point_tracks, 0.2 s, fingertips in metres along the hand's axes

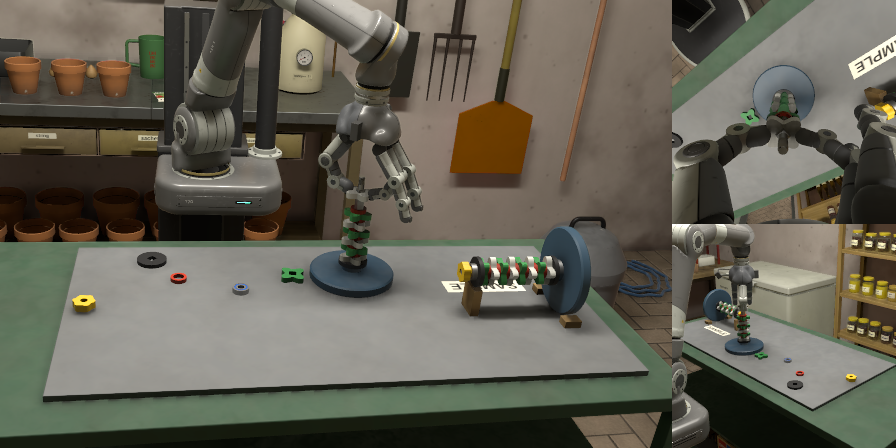R 45 -54 1398, -9 90 42, 90 25 -35, 29, tips 0 -29 158, 30 100 174, 0 24 160, -30 100 174. Base. Camera 713, 9 -91 -41
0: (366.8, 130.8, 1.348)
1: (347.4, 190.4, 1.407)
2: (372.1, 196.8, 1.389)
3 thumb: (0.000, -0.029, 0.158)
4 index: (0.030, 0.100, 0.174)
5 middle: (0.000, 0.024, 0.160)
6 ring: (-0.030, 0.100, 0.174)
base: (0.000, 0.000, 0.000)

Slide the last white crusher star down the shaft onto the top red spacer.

0: (365.4, 139.0, 1.354)
1: (349.8, 199.0, 1.410)
2: (367.0, 203.5, 1.398)
3 thumb: (0.000, -0.025, 0.156)
4 index: (0.030, 0.099, 0.174)
5 middle: (0.000, 0.019, 0.158)
